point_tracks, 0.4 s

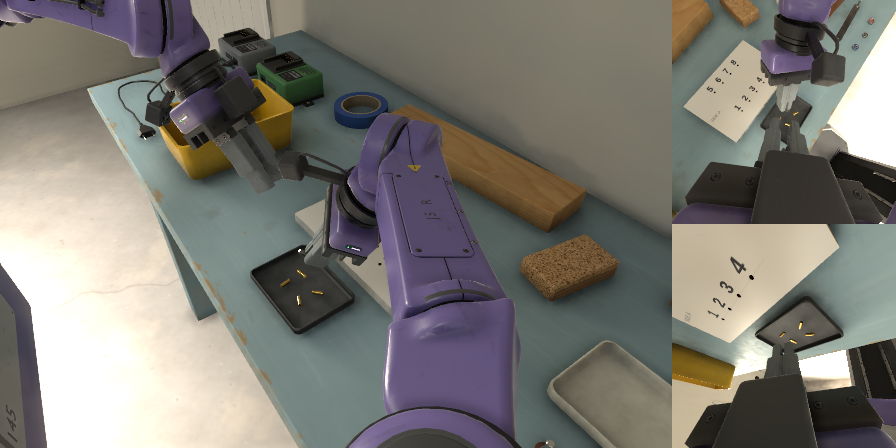R -23 39 634, -42 49 76, -5 83 -56, 4. L -84 -58 594, 53 79 31, -51 59 -63, 14. Camera 1332, -4 -75 -66
0: (359.1, 205.1, 0.543)
1: (317.6, 245.4, 0.641)
2: (316.3, 261.1, 0.628)
10: (205.7, 89.3, 0.557)
11: (257.6, 183.1, 0.583)
12: (274.2, 168.4, 0.605)

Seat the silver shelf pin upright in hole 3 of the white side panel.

0: (376.5, 223.5, 0.538)
1: (320.0, 248.1, 0.634)
2: (312.6, 258.7, 0.622)
10: (235.1, 129.5, 0.563)
11: (285.7, 220.1, 0.589)
12: (301.2, 204.2, 0.611)
